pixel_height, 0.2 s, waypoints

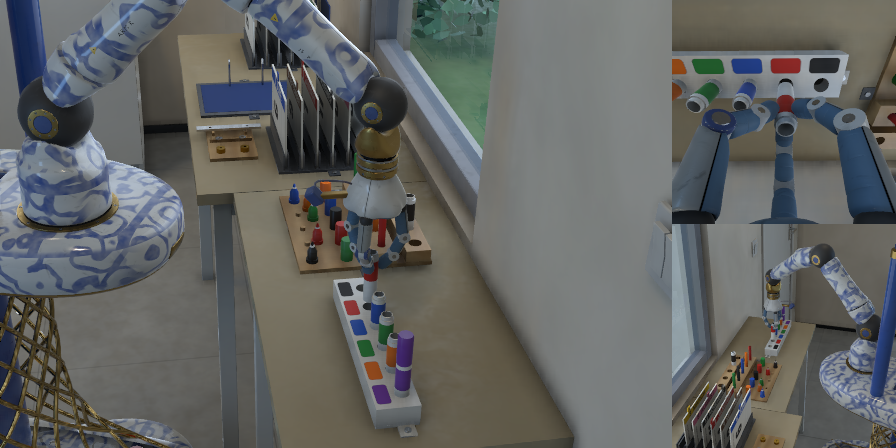R 72 755 1225, -1 100 0, 34 0 94, 14, tips 0 -13 146, 15 8 146, -13 8 146. Base. Camera 867, 1 49 87, 100 -3 0

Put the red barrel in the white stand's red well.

R371262107500500500486t500514493i481489489m518489489 B500500500
